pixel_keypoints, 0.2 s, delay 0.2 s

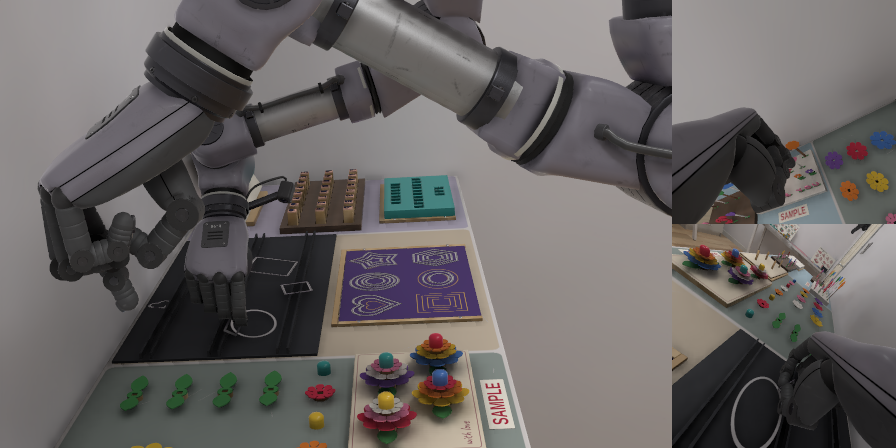R -125 129 1240, 7 95 30, -5 30 -95, 0, tips 13 42 107, 21 48 109, 5 45 63, -12 43 56, -28 40 51. L -134 45 616, 7 95 30, 99 -10 10, 0, tips 21 -44 80, 20 -47 125, 5 -44 74, -11 -40 66, -27 -37 59. Base. Camera 500, -7 -95 -30

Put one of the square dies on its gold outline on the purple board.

R396522504t506512494i499489492m500500500r500500500l500500500 Lt500500500i500500500m500500500r500500500l500500500 B500500500
